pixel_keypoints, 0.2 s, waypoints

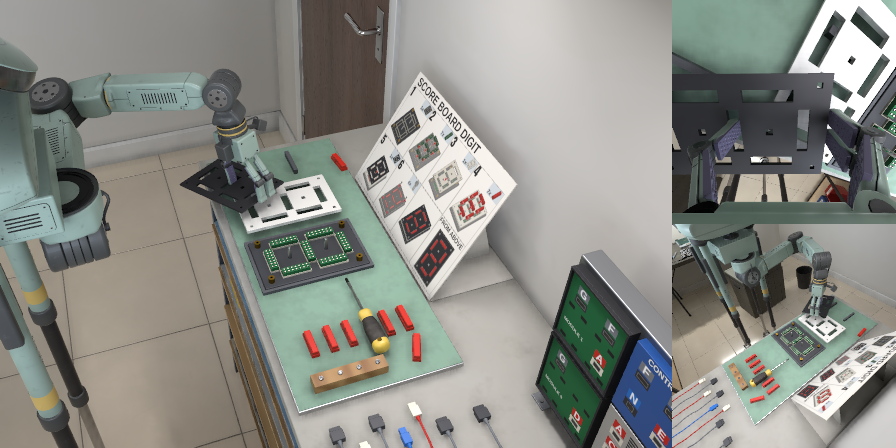R -195 -82 1658, 16 78 61, 74 32 -60, 101. Base. Camera 1115, 0 -74 -67

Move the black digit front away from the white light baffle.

R423368509406421504448443523 B500500500
